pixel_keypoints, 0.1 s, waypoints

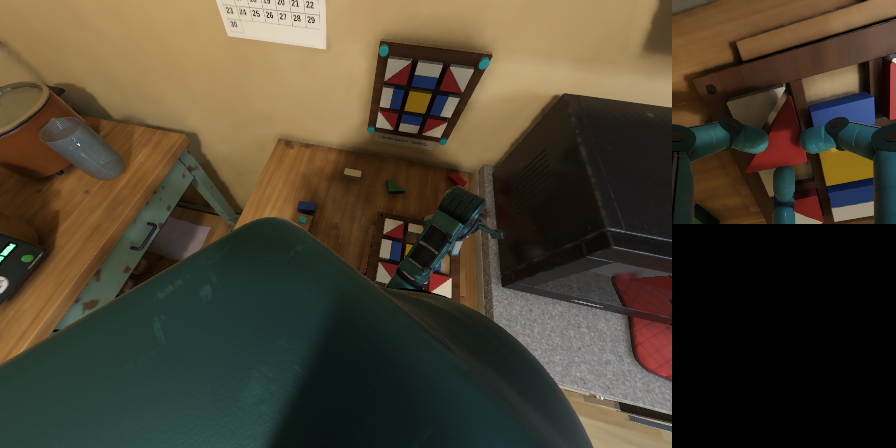R 300 41 677, -1 46 89, -86 46 -24, 30, tips 0 -23 136, 20 12 136, -20 12 136. Base. Head 54 62. Camera 672, 0 -46 -89

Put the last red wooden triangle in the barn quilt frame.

R619495525605520518596528523t500511494i485490489m514490490 B500500500 E497500
